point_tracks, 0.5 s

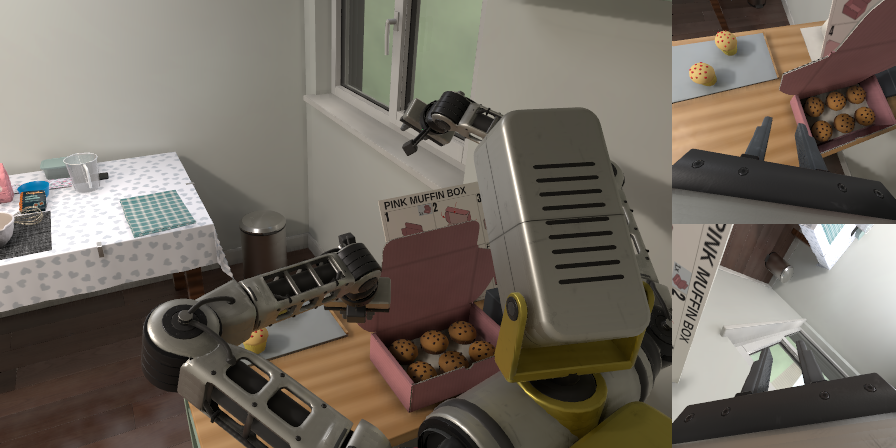R 180 -216 1236, -21 1 98, -85 -49 -17, 34. L 40 164 985, 5 47 88, 100 3 -7, 33. Base. Camera 1711, 0 -88 -48
0: (432.3, 119.5, 1.119)
1: (422.0, 136.1, 1.241)
2: (402.7, 123.9, 1.231)
10: (355.8, 288.1, 0.879)
11: (370.9, 311.9, 0.983)
12: (342.2, 310.8, 0.987)
base: (0.000, 0.000, 0.000)

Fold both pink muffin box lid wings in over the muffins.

0: (460.3, 135.0, 1.128)
1: (447.1, 176.1, 1.222)
2: (429.7, 160.7, 1.234)
10: (339.7, 264.4, 0.884)
11: (368.4, 295.3, 0.974)
12: (342.1, 288.0, 0.994)
